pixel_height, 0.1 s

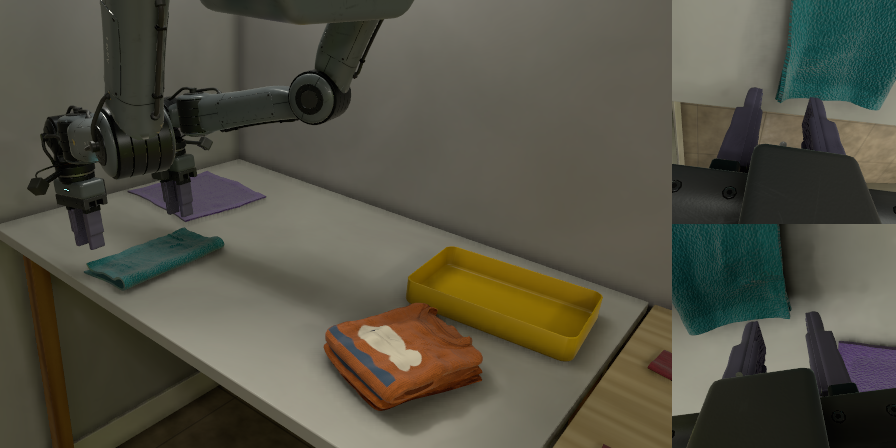R -312 549 1281, 13 99 -9, -79 16 59, 36. L -445 548 1102, 12 99 -9, 80 -16 -58, 35. Base. Camera 612, 2 40 92, 100 -6 0

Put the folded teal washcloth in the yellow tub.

R179211057 L090242058 B500500500
